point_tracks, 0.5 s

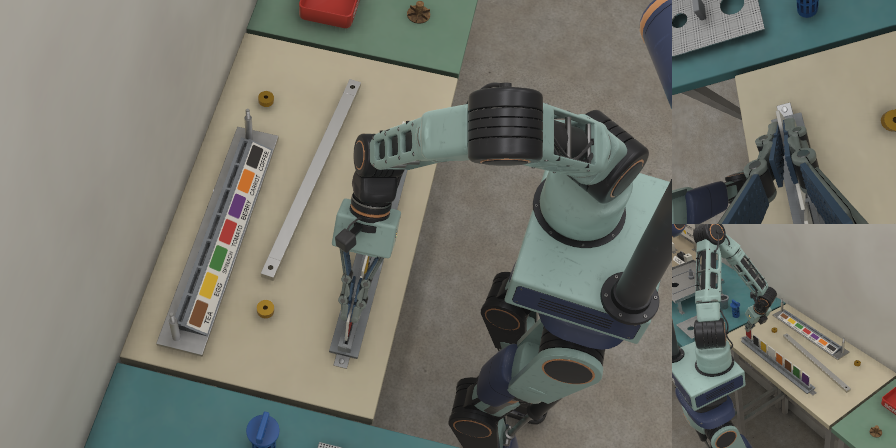R 26 138 1833, -15 87 48, -97 -22 10, 3. Base. Camera 2585, 3 -52 -85
0: (362.3, 244.7, 1.776)
1: (357.3, 309.1, 1.832)
2: (343.9, 305.9, 1.834)
base: (0.000, 0.000, 0.000)

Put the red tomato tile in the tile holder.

0: (335.9, 202.0, 1.735)
1: (331.0, 269.0, 1.791)
2: (318.8, 266.2, 1.793)
